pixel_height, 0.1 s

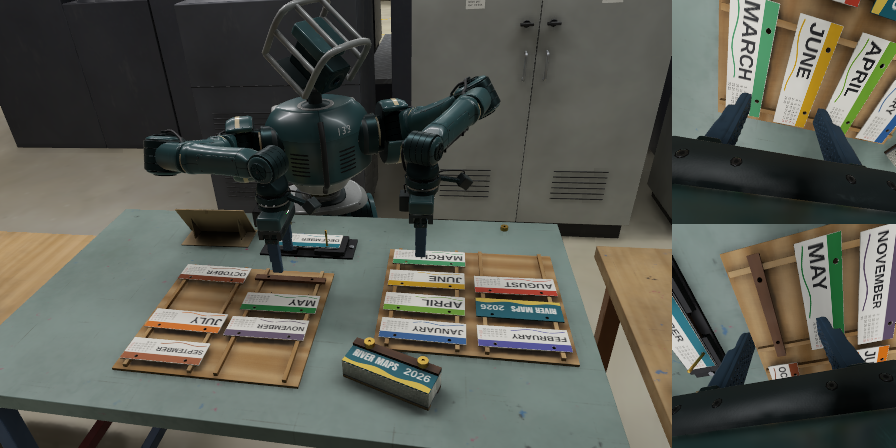R -155 601 897, 1 100 0, -18 1 -98, 70. L 137 599 919, -1 100 -1, -18 -1 -98, 70. Base. Camera 696, -4 51 86, 100 7 0

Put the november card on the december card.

R274270094499499500500 L420240097 B500500500
